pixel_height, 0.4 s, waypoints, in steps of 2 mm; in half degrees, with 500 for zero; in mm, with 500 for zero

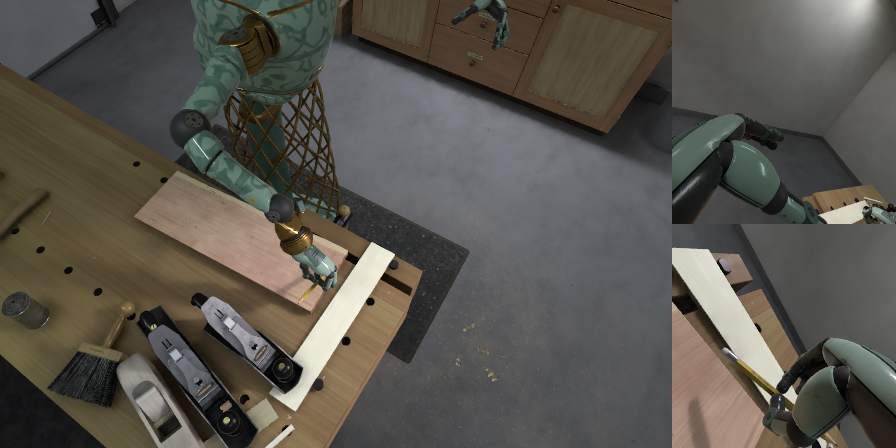R -41 863 399, -13 97 -21, 87 1 -50, 0, tips 15 28 90, 16 43 92, 6 37 57. L 291 579 849, -62 27 -74, -78 -9 62, 81, tips 13 10 103, 18 -89 104, 3 -89 105. Camera 1807, 0 84 54, 100 0 0

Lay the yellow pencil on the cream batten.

R334312456499505499500t500504499i501495497m500500500 L475031614500500500500
